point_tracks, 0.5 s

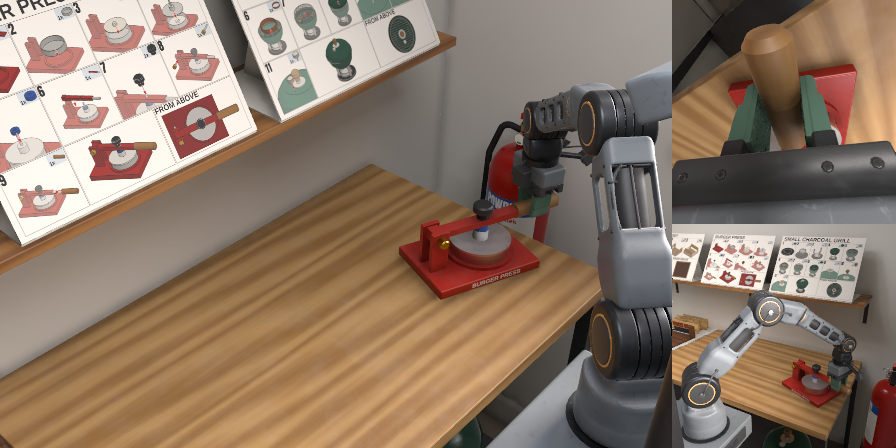R 386 -38 1754, 0 82 57, 44 52 -74, 28. Base. Camera 1068, 0 -82 -57
0: (540.2, 150.7, 1.685)
1: (524.7, 197.6, 1.771)
2: (539.3, 209.8, 1.736)
base: (0.000, 0.000, 0.000)

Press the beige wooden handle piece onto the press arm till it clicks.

0: (540.6, 149.8, 1.684)
1: (522.8, 194.8, 1.776)
2: (542.3, 211.1, 1.729)
